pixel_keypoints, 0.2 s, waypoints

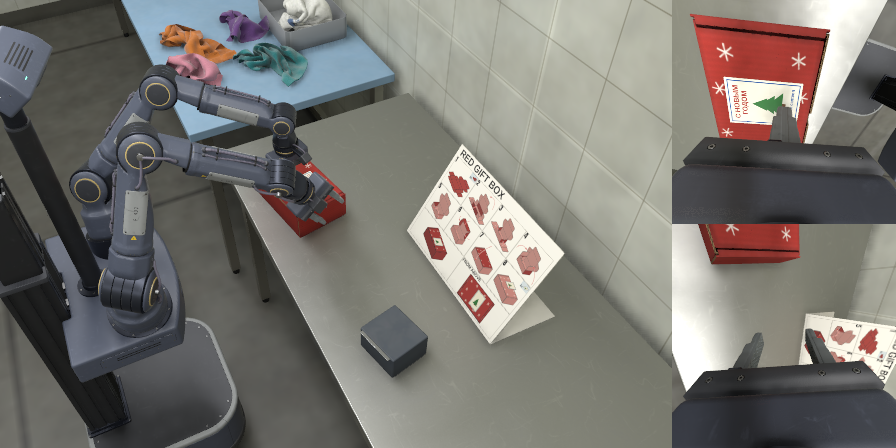R -15 -37 1643, 50 31 81, 65 -76 -11, 60. L -130 -117 1823, 4 69 73, -82 44 -38, 0. Base. Camera 2127, -3 -69 -72

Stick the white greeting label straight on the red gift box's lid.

R468453500 L443365490441419488454410493 B500500500
